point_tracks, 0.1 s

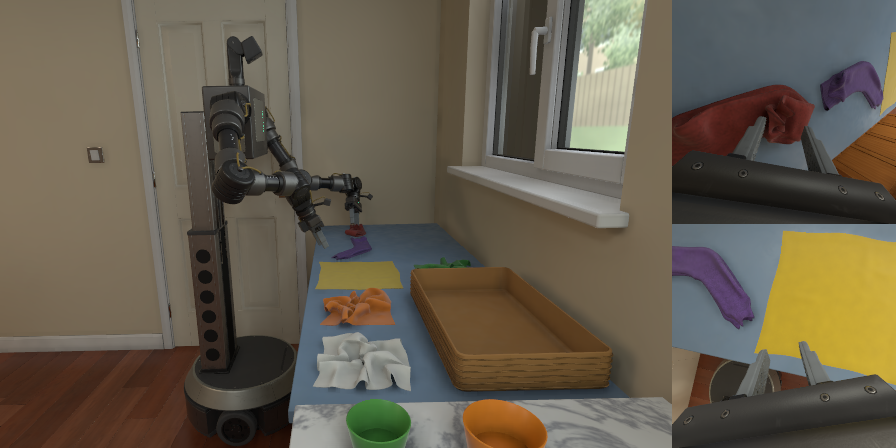R -49 70 1506, 42 83 36, 39 19 -90, 42. L 93 -4 2029, 3 94 -34, -40 -30 -86, 50. Base. Camera 1299, -2 -97 -22
0: (307.2, 214.6, 1.462)
1: (318.6, 240.2, 1.533)
2: (324.7, 244.1, 1.478)
10: (352.7, 199.8, 2.070)
11: (351.2, 219.9, 1.999)
12: (356.3, 224.3, 2.060)
base: (0.000, 0.000, 0.000)

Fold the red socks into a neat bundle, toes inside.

0: (307.0, 214.6, 1.462)
1: (318.5, 240.2, 1.533)
2: (324.7, 244.1, 1.478)
10: (351.1, 195.5, 2.066)
11: (351.5, 216.3, 1.999)
12: (356.1, 219.9, 2.062)
